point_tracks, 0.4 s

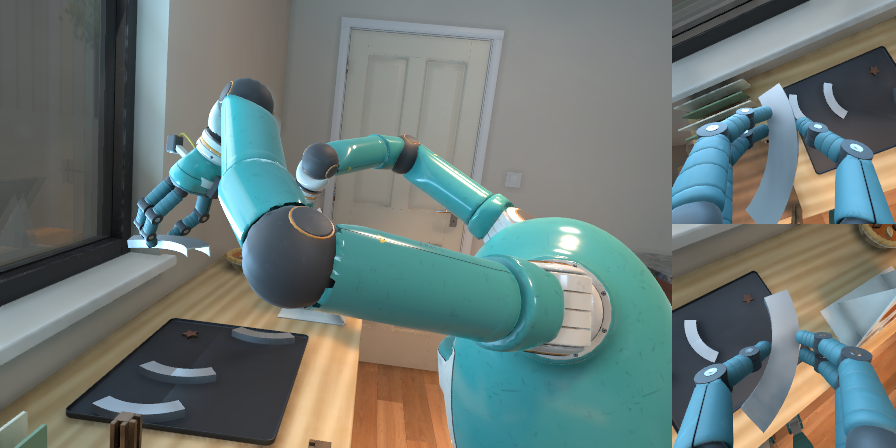R -130 45 1050, -42 72 55, 60 -24 77, 27, tips 0 -22 145, 12 21 146, -12 23 147. L -261 14 707, -59 76 27, 46 4 89, 27, tips 0 22 145, 12 -21 146, -12 -24 146. Base. Camera 496, 10 -98 -17
0: (297.4, 203.3, 0.984)
1: (269.6, 245.9, 1.032)
2: (284.3, 240.2, 1.068)
3: (0.000, -0.022, 0.145)
4: (0.012, 0.021, 0.146)
5: (-0.012, 0.023, 0.147)
10: (203.3, 169.8, 0.675)
11: (173.9, 232.9, 0.728)
12: (149.5, 232.1, 0.686)
13: (0.000, 0.022, 0.145)
14: (0.012, -0.021, 0.146)
15: (-0.012, -0.024, 0.146)
base: (0.000, 0.000, 0.000)

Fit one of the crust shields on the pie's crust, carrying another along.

0: (307.5, 173.0, 1.046)
1: (278.7, 214.9, 1.083)
2: (284.8, 211.2, 1.112)
3: (0.000, -0.017, 0.144)
4: (0.012, 0.017, 0.145)
5: (-0.012, 0.018, 0.145)
10: (203.3, 169.7, 0.675)
11: (170.2, 232.7, 0.722)
12: (153.7, 232.2, 0.693)
13: (0.000, 0.017, 0.143)
14: (0.012, -0.020, 0.146)
15: (-0.012, -0.016, 0.144)
